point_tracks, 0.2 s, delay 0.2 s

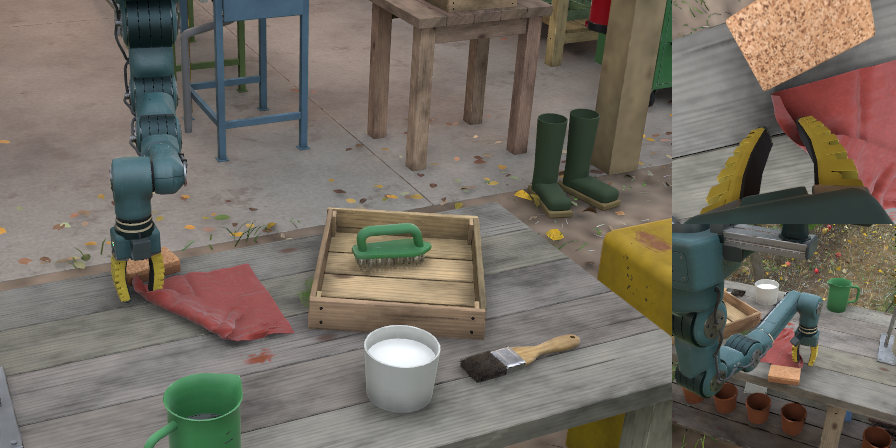R -359 127 1864, -2 89 46, 91 -17 37, 36. Base. Camera 983, 2 -89 -45
0: (134.2, 234.4, 1.810)
1: (123.4, 295.5, 1.854)
2: (153.8, 289.5, 1.875)
base: (0.000, 0.000, 0.000)

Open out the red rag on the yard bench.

0: (158.0, 219.2, 1.793)
1: (148.1, 283.7, 1.829)
2: (175.3, 273.1, 1.865)
